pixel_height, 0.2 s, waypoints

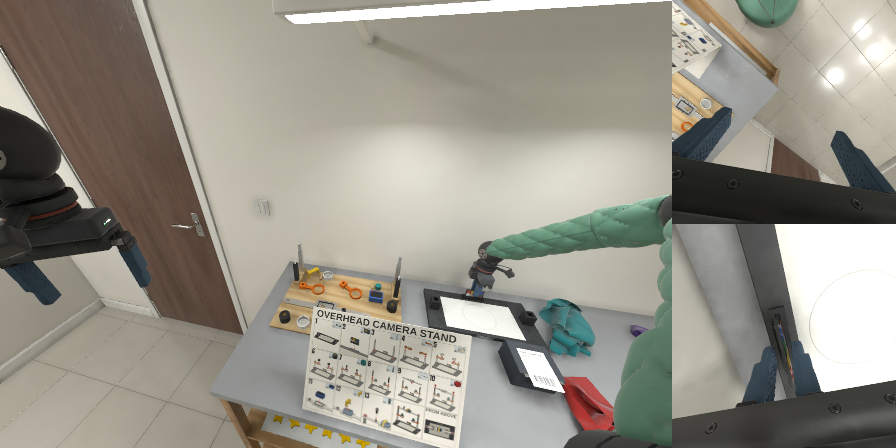R 597 733 686, 0 100 -1, -22 -1 -98, 18. L -371 259 254, 0 100 0, -96 0 -29, 110. Base. Camera 797, 0 50 86, 100 0 0

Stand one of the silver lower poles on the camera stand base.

R475286089500500500500 L097285538500500500500 B500500500
